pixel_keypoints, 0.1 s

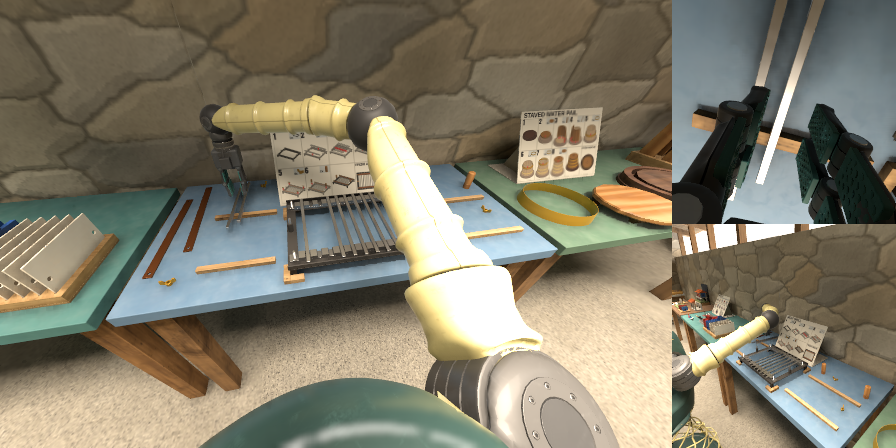R -359 -130 816, 1 80 61, 98 -12 14, 34. Base. Head -31 41. Camera 522, 0 -76 -65

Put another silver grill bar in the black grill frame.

R394405514398452514410451512 B500500500
